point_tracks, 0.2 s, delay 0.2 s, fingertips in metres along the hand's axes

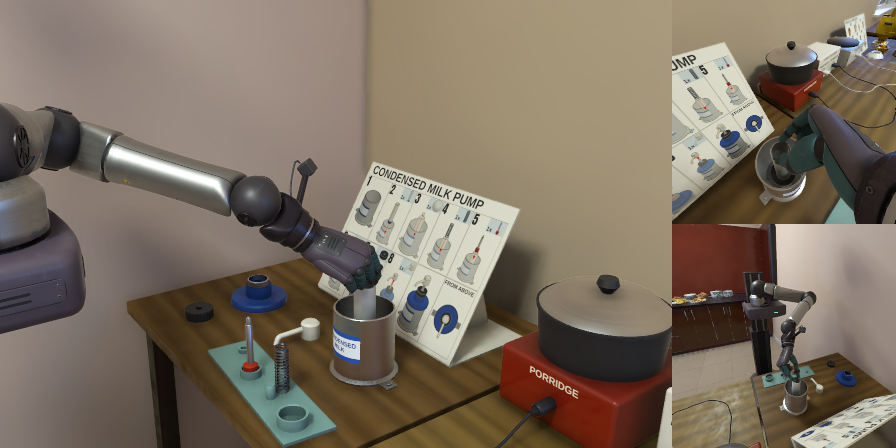R 48 89 1179, 31 57 76, 87 16 -47, 7, tips 15 32 124, 16 61 126, 7 45 62, -10 42 56, -22 42 51. Base. Camera 644, 0 -95 -33
0: (341.8, 236.5, 1.088)
1: (356.6, 274.9, 1.185)
2: (370.7, 278.0, 1.173)
3 thumb: (0.015, 0.032, 0.124)
4 index: (0.016, 0.061, 0.126)
5 middle: (0.007, 0.045, 0.062)
6 ring: (-0.010, 0.042, 0.056)
7 little: (-0.022, 0.042, 0.051)
base: (0.000, 0.000, 0.000)

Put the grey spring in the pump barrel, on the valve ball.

0: (341.9, 236.4, 1.088)
1: (354.8, 274.4, 1.187)
2: (372.8, 278.3, 1.171)
3 thumb: (0.015, 0.027, 0.124)
4 index: (0.015, 0.066, 0.126)
5 middle: (0.007, 0.044, 0.071)
6 ring: (-0.010, 0.040, 0.064)
7 little: (-0.021, 0.040, 0.056)
